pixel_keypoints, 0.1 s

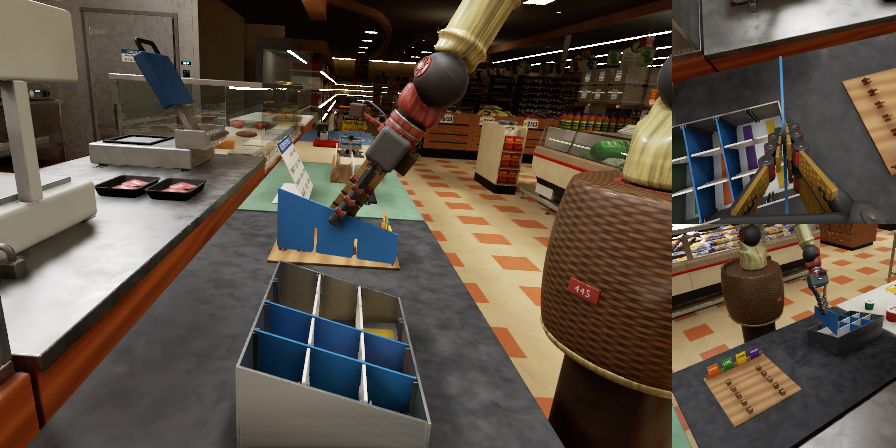R 5 -16 768, -56 74 37, 24 -28 93, 3. Camera 425, 6 -95 -30

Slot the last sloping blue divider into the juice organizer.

R551409449506498440507493436
